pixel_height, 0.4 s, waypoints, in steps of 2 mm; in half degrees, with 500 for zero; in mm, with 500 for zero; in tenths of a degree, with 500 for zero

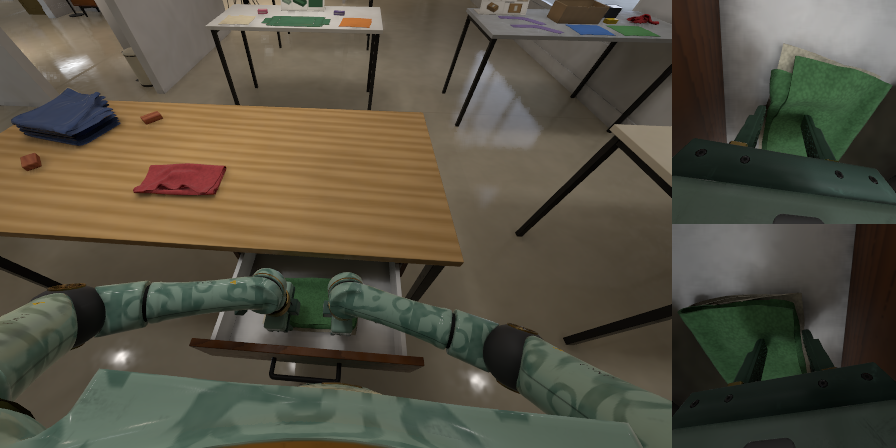R 6 693 195, -9 99 5, -4 5 -100, 50. L -127 691 202, 10 99 5, 7 -5 100, 50. Base. Camera 1420, 0 80 60, 100 0 0

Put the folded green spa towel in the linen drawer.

R337319360500500500500 L290316361501500500500 B500500500
